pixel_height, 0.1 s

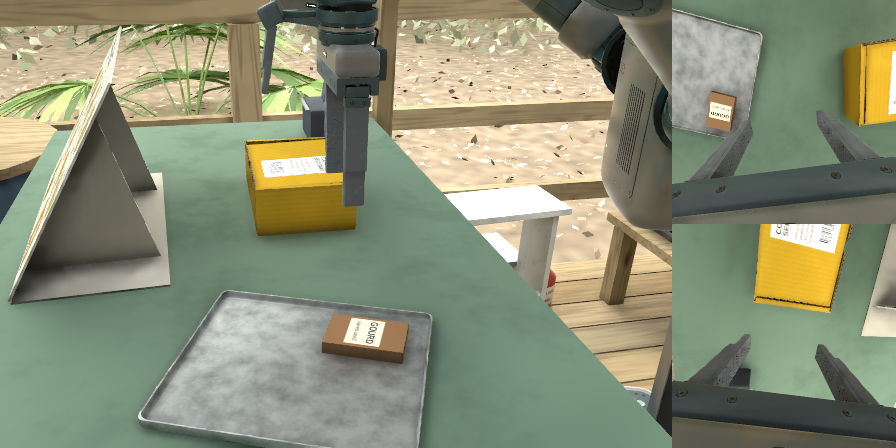R -69 286 1186, -16 99 -3, -97 -16 -19, 100. L 13 292 760, 0 100 0, -19 0 98, 100. Base. Camera 434, 1 42 91, 100 -1 0

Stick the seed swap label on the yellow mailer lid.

R297087148501500499500 L343177142 B500500500
